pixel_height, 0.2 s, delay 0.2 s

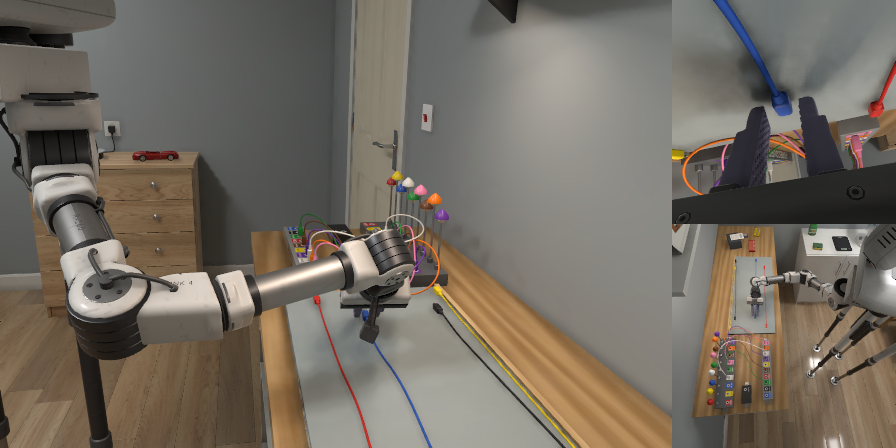R 66 403 844, -6 71 71, -100 0 -8, 24. Base. Camera 442, 1 28 96, 100 -3 0

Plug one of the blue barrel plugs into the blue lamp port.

R366309039500500500479 B500500500
